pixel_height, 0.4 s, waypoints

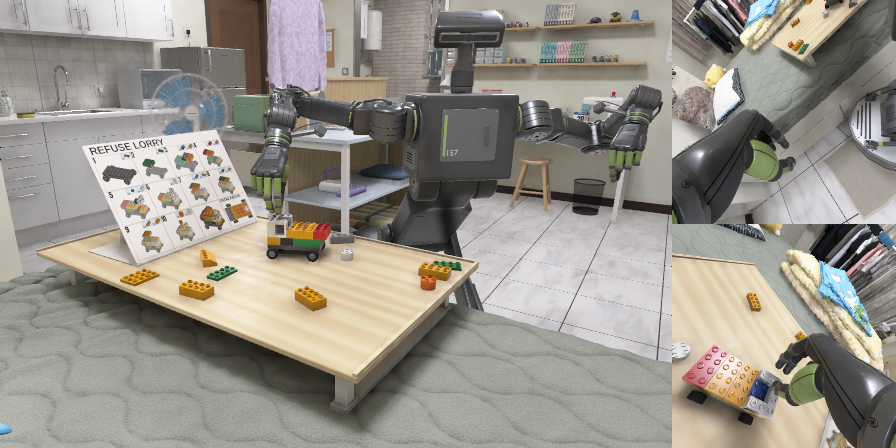R -138 291 1100, -1 100 -2, -18 -2 -98, 18, tips 15 31 124, 24 64 126, 6 63 126, -10 40 66, -22 39 60. L 742 254 1266, 0 100 1, 66 0 75, 6, tips 15 -32 125, 16 -62 125, 6 -43 75, -10 -40 66, -22 -39 60. Base. Camera 529, 0 29 96, 100 0 0

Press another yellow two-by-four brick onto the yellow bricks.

R254207251500510499530t500484500i500514500m500515500r500500499l500500500 L614175275500500500501t500500500i500499500m500500500r500500500l500500500 B500500500
